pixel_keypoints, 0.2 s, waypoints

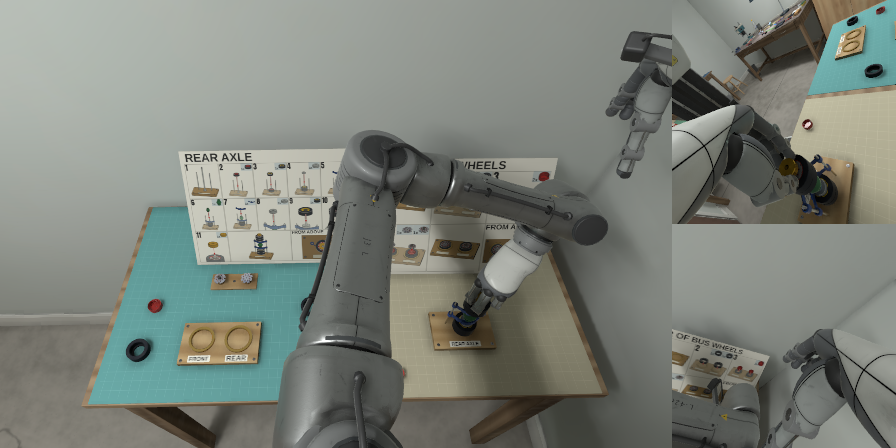R 375 -116 528, 1 60 80, 40 -73 55, 104, tips 9 -10 133, 25 112 135, 7 113 135, -11 113 131. L 294 146 806, 2 61 80, 69 -58 43, 18, tips 16 -34 134, 26 -68 136, 6 -67 135, -11 -47 60. Base. Camera 908, -1 -60 -80

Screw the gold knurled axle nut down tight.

R842238500781412500782326500 L664559497650598496640613501t500501500i500499500m500499500r500500500 B500500499
